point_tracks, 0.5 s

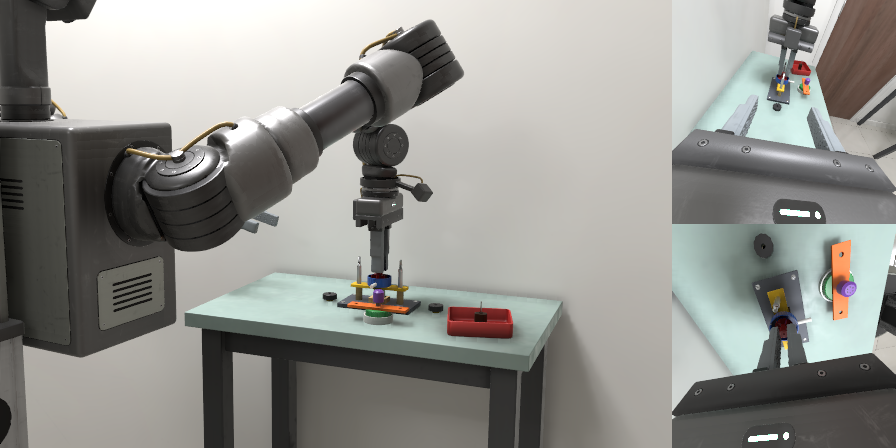R 76 70 1456, 0 99 16, -40 15 -90, 11. L -136 -2 1533, 89 32 -32, -38 15 -91, 70. Base. Camera 379, 1 -99 -16
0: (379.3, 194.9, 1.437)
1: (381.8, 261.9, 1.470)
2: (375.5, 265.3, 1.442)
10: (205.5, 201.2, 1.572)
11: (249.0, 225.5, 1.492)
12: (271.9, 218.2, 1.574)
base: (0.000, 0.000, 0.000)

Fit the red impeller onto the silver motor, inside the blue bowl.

0: (379.9, 203.2, 1.440)
1: (381.2, 270.5, 1.468)
2: (377.1, 272.7, 1.450)
10: (205.9, 201.4, 1.572)
11: (249.3, 225.7, 1.493)
12: (272.2, 218.5, 1.575)
